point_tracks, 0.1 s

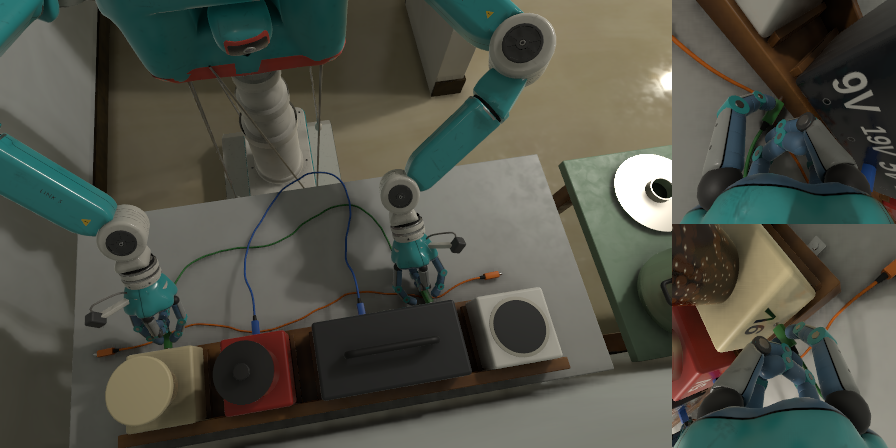R -297 198 749, 11 87 48, -12 -47 87, 0, tips 0 16 97, 11 0 124, 0 -16 74, -10 0 123. L 168 137 817, 27 91 31, 21 26 -94, 0, tips 0 -16 97, 21 0 122, 0 15 74, -22 0 123. Base. Camera 840, 1 -33 -94
0: (143.5, 281.0, 0.691)
1: (164.4, 340.0, 0.740)
2: (167.0, 331.9, 0.757)
3: (0.000, 0.016, 0.097)
4: (0.011, 0.000, 0.124)
5: (0.000, -0.016, 0.074)
6: (-0.010, 0.000, 0.123)
10: (409.1, 237.9, 0.780)
11: (424.7, 296.5, 0.808)
12: (420.5, 292.2, 0.827)
13: (0.000, -0.016, 0.097)
14: (0.021, 0.000, 0.122)
15: (0.000, 0.015, 0.074)
16: (-0.022, 0.000, 0.123)
base: (0.000, 0.000, 0.000)

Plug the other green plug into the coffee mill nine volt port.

0: (143.4, 281.9, 0.691)
1: (164.3, 340.8, 0.740)
2: (166.9, 332.8, 0.757)
3: (0.000, 0.023, 0.085)
4: (-0.001, 0.000, 0.117)
5: (0.000, -0.017, 0.079)
6: (0.003, 0.000, 0.116)
10: (409.1, 238.1, 0.780)
11: (424.8, 296.7, 0.808)
12: (420.4, 292.3, 0.827)
13: (0.000, -0.024, 0.084)
14: (0.021, 0.000, 0.123)
15: (0.000, 0.017, 0.078)
